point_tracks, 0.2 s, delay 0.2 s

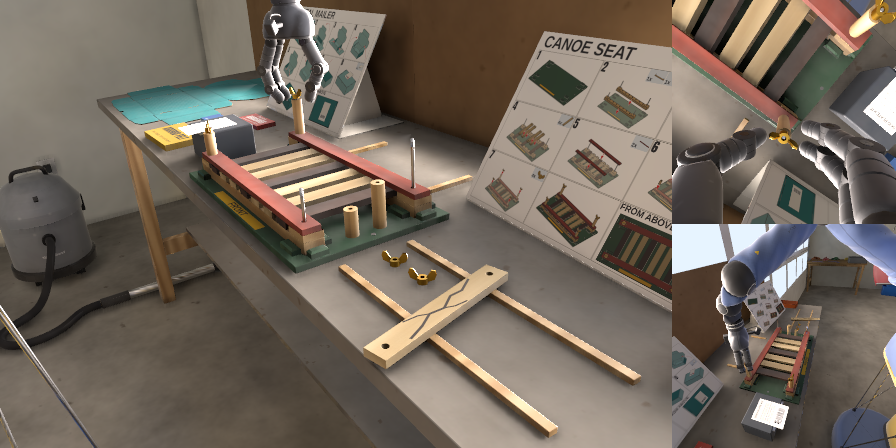R -86 -280 1243, 8 90 42, -90 -12 42, 43, tips 0 -34 176, 15 32 178, -15 32 178. Base. Camera 1244, -8 -90 -43
0: (288.2, 32.3, 1.192)
1: (307.5, 91.5, 1.229)
2: (281.6, 90.6, 1.256)
3: (0.000, -0.034, 0.176)
4: (0.015, 0.032, 0.178)
5: (-0.015, 0.032, 0.178)
base: (0.000, 0.000, 0.000)

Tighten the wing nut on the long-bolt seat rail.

0: (288.5, 31.7, 1.191)
1: (308.4, 88.2, 1.253)
2: (280.5, 92.9, 1.231)
